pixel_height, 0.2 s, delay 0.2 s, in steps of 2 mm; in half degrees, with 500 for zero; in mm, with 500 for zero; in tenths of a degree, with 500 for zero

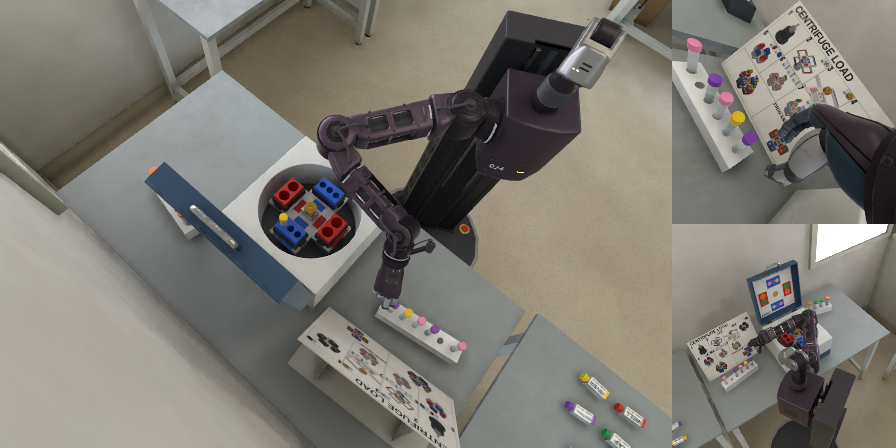R 230 1022 244, 0 100 0, -15 0 -99, 41, tips 12 12 105, 20 66 106, 5 66 105, -8 34 55, -18 33 50. Base. Camera 1932, 9 92 38, 100 -10 0

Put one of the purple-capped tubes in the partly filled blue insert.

R397301441500503500501t500500500i500500500m500500500r500500500l500500500 B500500500
